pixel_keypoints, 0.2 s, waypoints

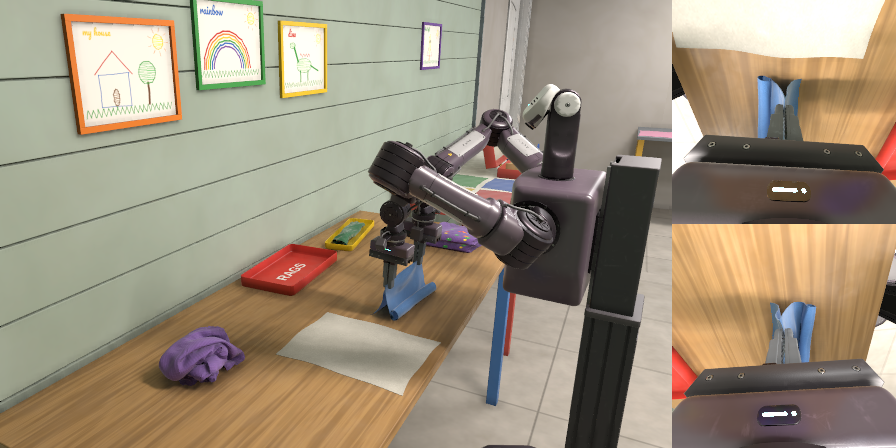R 247 109 1642, -6 94 34, 85 23 -48, 2. L 144 162 1488, -5 94 34, -85 -22 48, 2. Base. Camera 1486, 0 -95 -31

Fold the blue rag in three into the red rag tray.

R588483491577538495587541492 L560513490549571493559576491
